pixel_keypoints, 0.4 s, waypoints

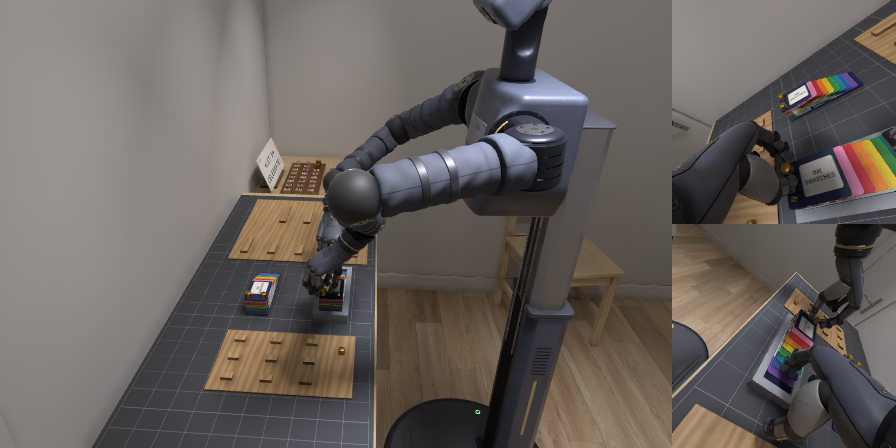R 2 104 1401, -1 89 45, -8 45 -89, 68, tips 15 5 124, 24 88 126, 6 88 125, -10 41 66, -22 39 59. L -30 160 1215, -1 88 47, 99 -6 12, 21, tips 15 -29 124, 24 -65 125, 6 -65 126, -10 -40 66, -21 -39 59. Base. Camera 802, 0 -88 -47

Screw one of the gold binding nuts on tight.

R500500502501542505499569501t500500500i500500500m500503501r500500500l500501500 L486530499490588507482597492t500500500i500500500m500500500r500500500l500500501 B500500500
